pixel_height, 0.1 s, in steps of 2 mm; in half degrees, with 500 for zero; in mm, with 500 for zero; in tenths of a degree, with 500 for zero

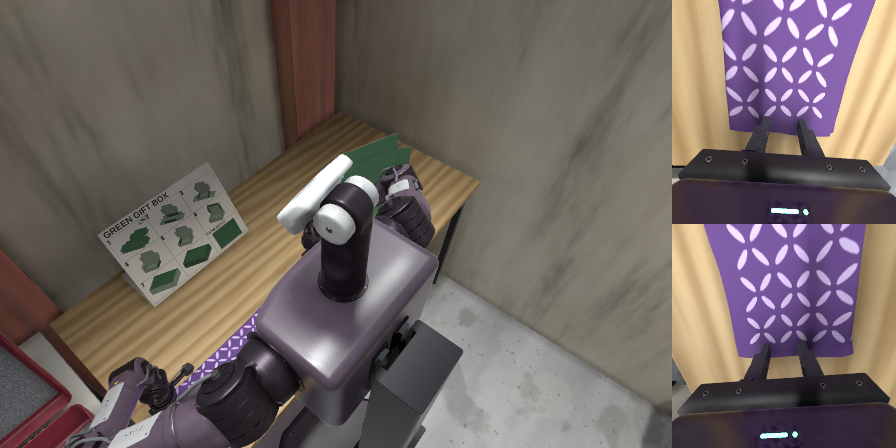R -36 1277 808, 5 100 -5, -77 7 64, 39. L -415 1277 361, 5 100 -5, 77 -7 -64, 38. Base. Camera 2073, 1 77 64, 100 -1 0

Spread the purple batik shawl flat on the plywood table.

R316277394499500498501 L175412394499500499501
